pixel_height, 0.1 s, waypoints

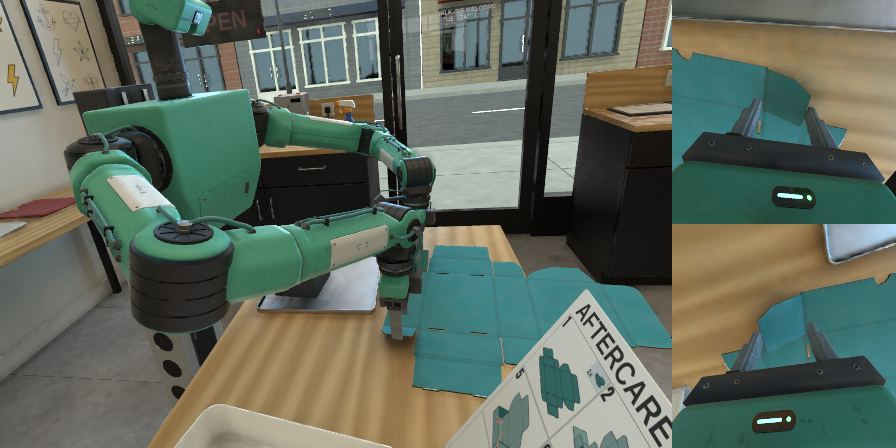R 73 479 641, 2 100 6, 29 -7 95, 62. L 162 480 928, -2 100 -6, 29 7 95, 62. Base. Camera 525, -4 38 92, 99 11 0

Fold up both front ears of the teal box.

R401294078500500500497 L414245077499500501497 B500500500
